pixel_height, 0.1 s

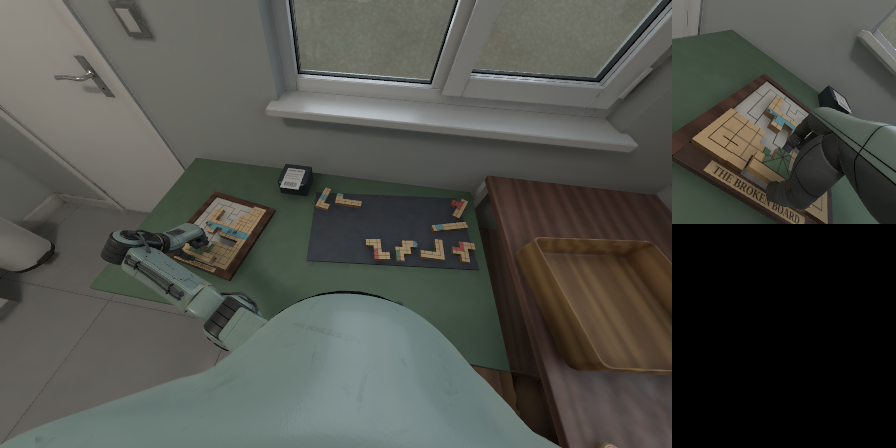R -504 722 395, 0 100 0, 35 0 94, 32, tips 20 21 149, 20 90 150, 8 54 76, -13 52 67. Base. Camera 781, 0 82 57, 100 0 0

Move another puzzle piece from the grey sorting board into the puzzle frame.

R197248055500499500485t502523496i503477495m500499500r500499501 B500500500
